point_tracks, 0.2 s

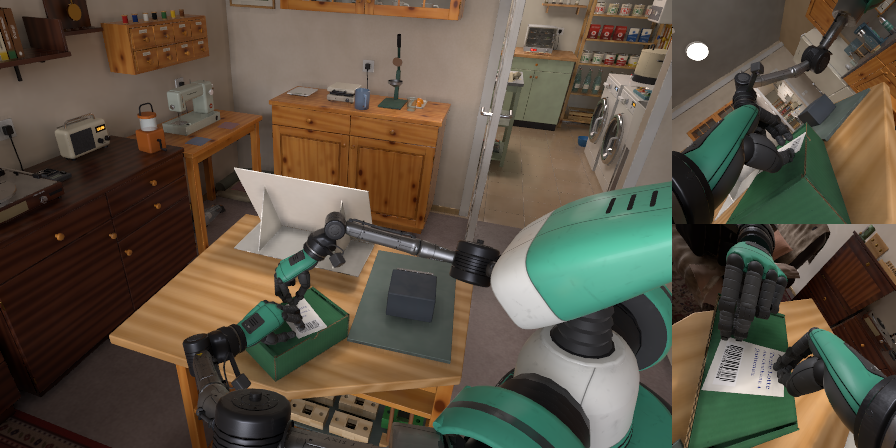R -105 190 1081, -3 87 49, -97 9 -23, 0, tips 13 41 121, 23 48 125, 4 50 125, -10 41 60, -22 40 55. L -93 235 994, 51 33 80, -58 82 3, 11, tips 15 -34 124, 23 -60 126, 6 -60 126, -10 -40 66, -21 -39 59. Base. Camera 791, 3 -87 -49
0: (290.7, 260.2, 1.022)
1: (295.7, 300.6, 1.083)
2: (287.6, 301.7, 1.079)
3: (0.013, 0.041, 0.121)
4: (0.023, 0.048, 0.125)
5: (0.004, 0.050, 0.125)
6: (-0.010, 0.041, 0.060)
7: (-0.022, 0.040, 0.055)
10: (258.9, 320.2, 0.898)
11: (289.5, 333.9, 0.995)
12: (297.3, 322.8, 0.994)
13: (0.015, -0.034, 0.124)
14: (0.023, -0.060, 0.126)
15: (0.006, -0.060, 0.126)
16: (-0.010, -0.040, 0.066)
17: (-0.021, -0.039, 0.059)
base: (0.000, 0.000, 0.000)

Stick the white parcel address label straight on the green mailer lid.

0: (290.4, 260.5, 1.023)
1: (295.5, 300.7, 1.084)
2: (287.3, 301.8, 1.080)
3: (0.012, 0.042, 0.122)
5: (0.004, 0.050, 0.126)
6: (-0.010, 0.041, 0.059)
10: (259.0, 320.9, 0.899)
11: (288.4, 336.0, 0.996)
12: (298.5, 321.9, 0.995)
13: (0.014, -0.026, 0.125)
16: (-0.010, -0.040, 0.065)
17: (-0.021, -0.039, 0.060)
